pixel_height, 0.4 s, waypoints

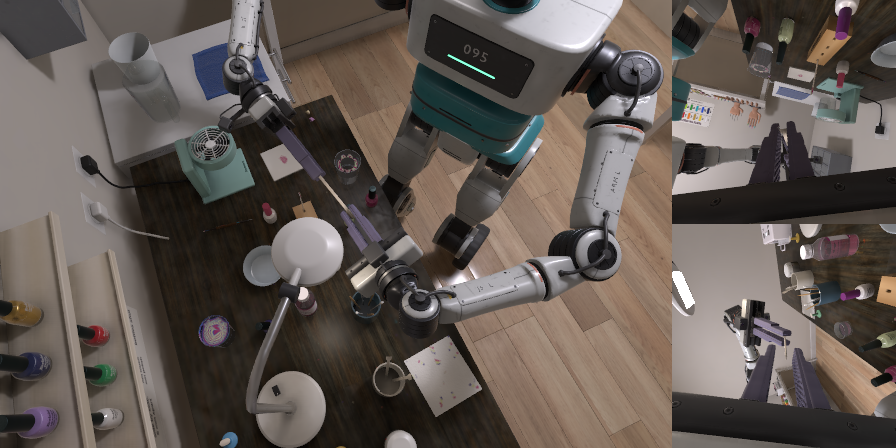R -68 732 435, 61 29 -74, 10 90 43, 26. L 1 761 353, -40 36 84, -78 34 -52, 10. Base. Camera 994, -4 91 40, 100 4 0

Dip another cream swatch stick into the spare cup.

R315172262500500500474 L350214232500500500497 B500500500
